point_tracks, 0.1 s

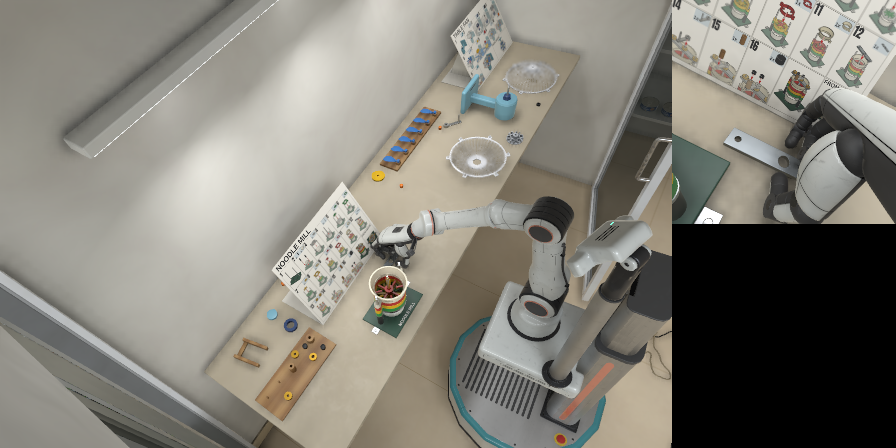R 207 144 1771, 5 72 69, -82 -36 44, 24, tips 23 35 155, 24 98 156, 9 62 106, -14 57 94, -30 55 84. Base. Camera 1527, -16 -58 -80
0: (390.7, 238.9, 1.688)
1: (394.6, 263.3, 1.761)
2: (384.5, 258.7, 1.780)
3: (0.023, 0.035, 0.155)
4: (0.024, 0.098, 0.156)
5: (0.009, 0.062, 0.106)
6: (-0.014, 0.057, 0.094)
7: (-0.030, 0.055, 0.084)
base: (0.000, 0.000, 0.000)

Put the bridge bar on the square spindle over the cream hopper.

0: (390.8, 239.3, 1.689)
1: (394.6, 263.6, 1.763)
2: (384.5, 259.0, 1.782)
3: (0.024, 0.035, 0.154)
4: (0.023, 0.098, 0.156)
7: (-0.030, 0.055, 0.083)
